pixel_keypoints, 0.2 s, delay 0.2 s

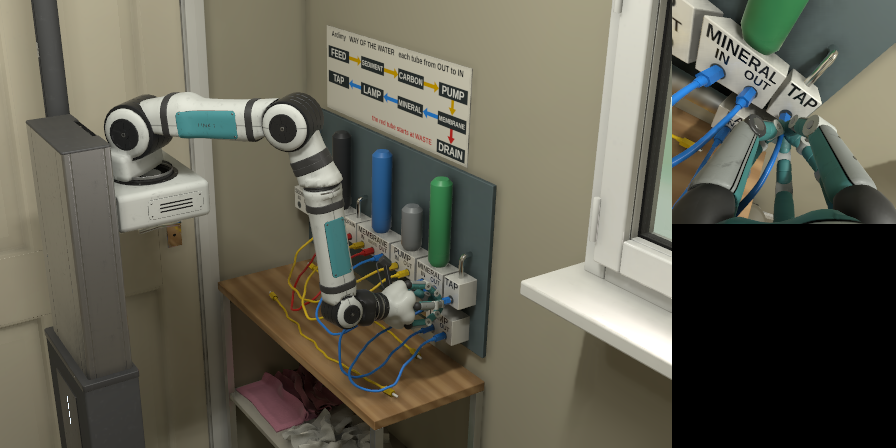R 222 173 2083, 84 -2 55, 45 60 -66, 3, tips 0 -7 144, 7 0 143, 3 9 145, -7 10 146, -10 -8 146. Base. Camera 1956, -1 -93 -38

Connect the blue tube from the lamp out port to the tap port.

R561617504596599509610623498t500527477i467509467m480467463r524466460l537519461 B500500500
